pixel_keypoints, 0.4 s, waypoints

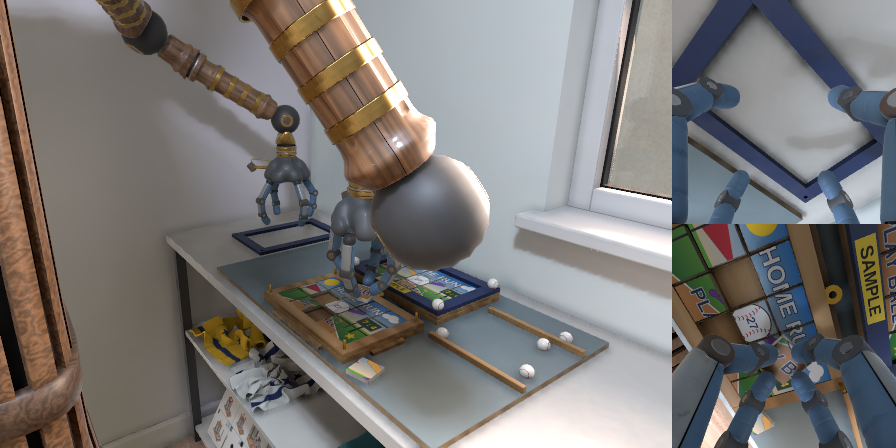R 52 115 934, 0 94 33, 87 17 -47, 27, tips 0 -22 177, 24 0 178, 0 25 179, -26 -1 179. L -143 -27 1448, 0 96 30, -58 -24 78, 124, tips 0 72 179, 72 0 179, 0 -72 179, -71 0 179. Base. Camera 488, 0 -95 -31

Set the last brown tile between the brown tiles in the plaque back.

R488515503483597503492606500t500519489i470500482m500469480r532501480 L451433506440482509464501505t500500500i500500500m500500500r500500500 B500500500
